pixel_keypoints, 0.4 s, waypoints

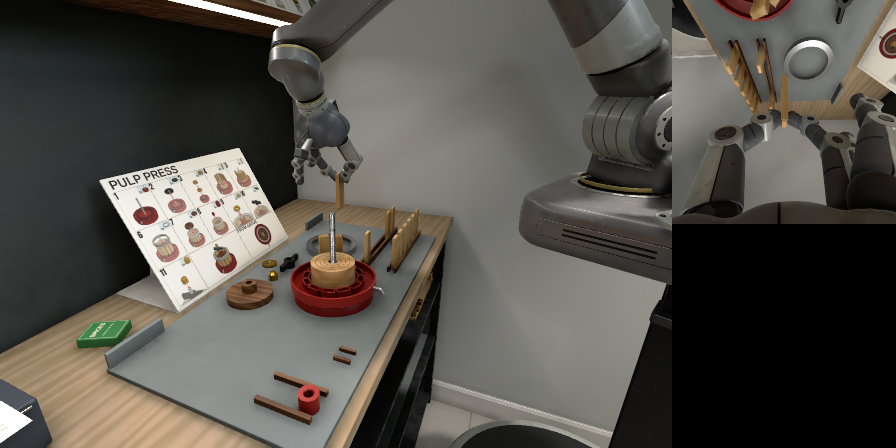R 6 -115 838, 27 63 73, -86 -18 48, 3, tips 0 -14 175, 30 95 177, 0 12 178, -30 96 176. Base. Camera 429, -2 -94 -35

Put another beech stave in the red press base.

R453371394479441403473440402t500513495i500500500m500479490r500498501 B500500500
